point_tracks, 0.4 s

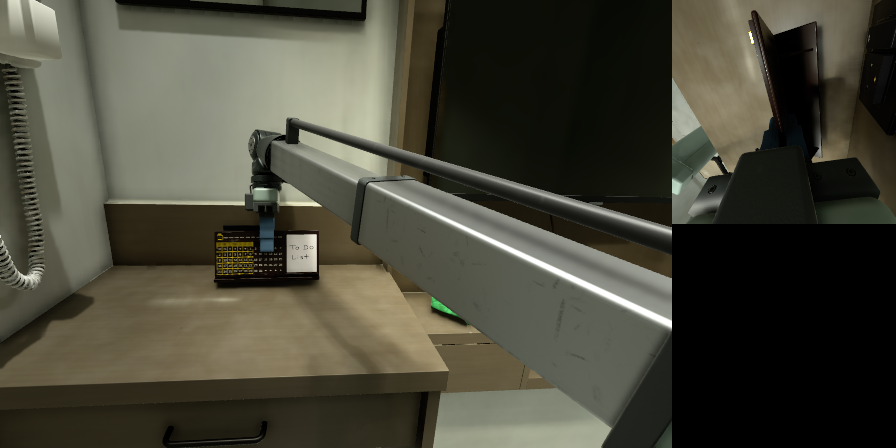R -150 49 714, 0 100 -1, -13 1 99, 12. Camera 1172, 3 -96 -26
0: (266.2, 190.5, 0.715)
1: (265.8, 245.6, 0.698)
2: (266.9, 244.7, 0.730)

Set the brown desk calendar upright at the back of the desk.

0: (242.8, 191.8, 0.709)
1: (241.1, 247.3, 0.691)
2: (243.4, 246.7, 0.718)
